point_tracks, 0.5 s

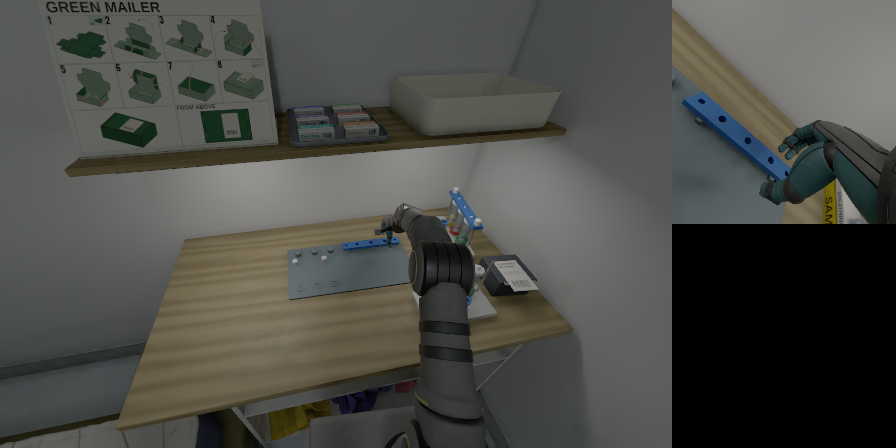R 179 48 920, 0 74 67, -7 -67 74, 43, tips 12 12 105, 18 67 105, 3 67 105. Base. Camera 711, 0 -77 -64
0: (390.3, 210.6, 0.839)
1: (387.2, 243.0, 0.897)
2: (383.5, 230.5, 0.943)
3: (0.012, 0.012, 0.105)
4: (0.018, 0.067, 0.105)
5: (0.003, 0.067, 0.105)
base: (0.000, 0.000, 0.000)

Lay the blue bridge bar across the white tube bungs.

0: (373.3, 212.9, 0.882)
1: (372.0, 243.2, 0.942)
2: (367.6, 231.1, 0.987)
3: (0.013, 0.012, 0.105)
